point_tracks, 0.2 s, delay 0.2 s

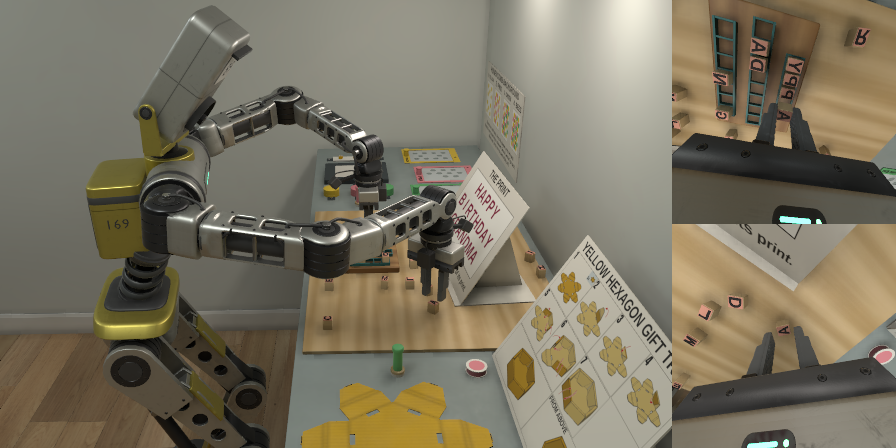R 209 145 1386, 3 90 43, 75 26 -61, 28. L 82 9 1639, 3 90 43, 1 -43 90, 19. Base. Camera 790, -3 -90 -43
0: (435.0, 240.9, 1.335)
1: (423.6, 287.2, 1.401)
2: (442.6, 294.7, 1.371)
10: (367.0, 182.6, 1.587)
11: (367.4, 223.3, 1.656)
12: (367.9, 230.1, 1.621)
base: (0.000, 0.000, 0.000)

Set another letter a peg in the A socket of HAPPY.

0: (434.6, 251.3, 1.346)
1: (423.2, 296.9, 1.412)
2: (442.2, 304.3, 1.383)
10: (366.9, 191.7, 1.598)
11: (367.2, 232.3, 1.666)
12: (367.5, 238.3, 1.635)
